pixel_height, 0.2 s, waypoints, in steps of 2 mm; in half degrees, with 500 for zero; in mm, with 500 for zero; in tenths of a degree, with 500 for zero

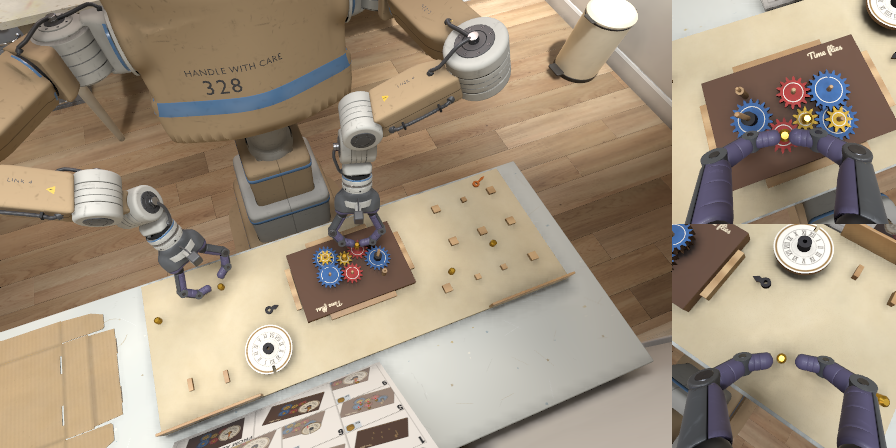R -268 779 246, 39 86 -32, -63 -1 -78, 23, tips 0 -20 130, 0 19 131. L 33 773 329, 2 87 -50, -100 0 -5, 8, tips 0 13 130, 0 -11 131. Base. Camera 1651, -2 90 44, 100 2 0

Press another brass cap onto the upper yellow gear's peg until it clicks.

R216283436500500500501t500501500i500500500 L357245439500500500492t500496498i500506497 B500500500
